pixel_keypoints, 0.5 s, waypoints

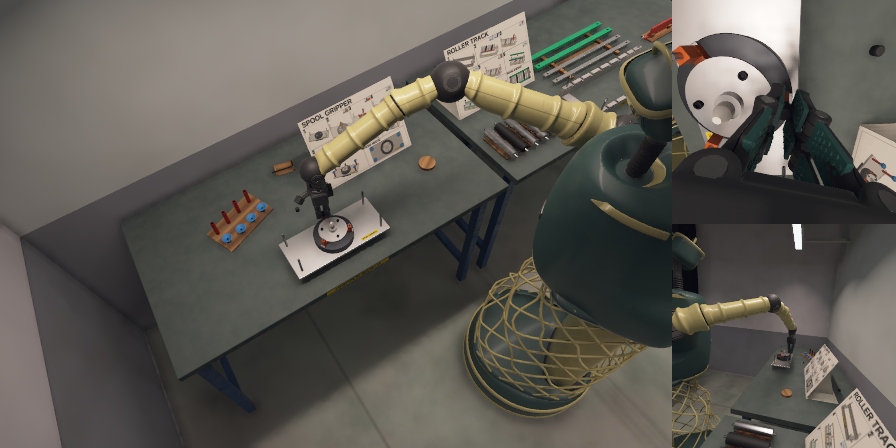R -48 -44 1620, 11 54 83, -23 -80 55, 11. Base. Camera 2289, -11 -55 -83

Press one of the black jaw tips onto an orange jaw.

R481450500487487498485473502 B500500500
